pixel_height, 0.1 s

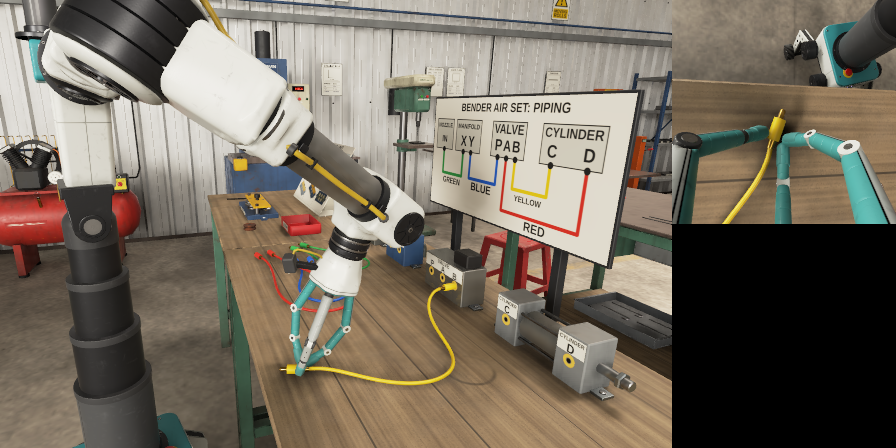R -52 402 619, -33 94 5, 15 0 99, 12, tips 0 -26 199, 5 2 200, -5 2 201. Camera 419, 0 27 96, 100 0 0

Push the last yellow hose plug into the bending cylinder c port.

R303364008500500500488t500504500i497500499m503499499
